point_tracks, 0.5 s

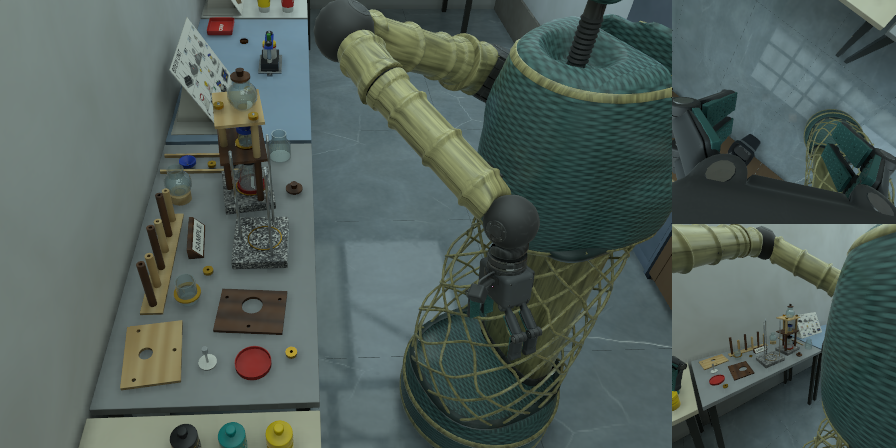R 294 197 1024, 6 87 49, -36 -44 82, 112. Base. Camera 1972, 2 -72 -69
0: (504.0, 277.6, 0.965)
1: (521.5, 355.5, 0.970)
2: (477.8, 311.5, 1.078)
base: (0.000, 0.000, 0.000)

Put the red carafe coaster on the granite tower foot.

0: (479.9, 298.8, 1.008)
1: (505.5, 375.7, 0.981)
2: (464.4, 343.7, 1.102)
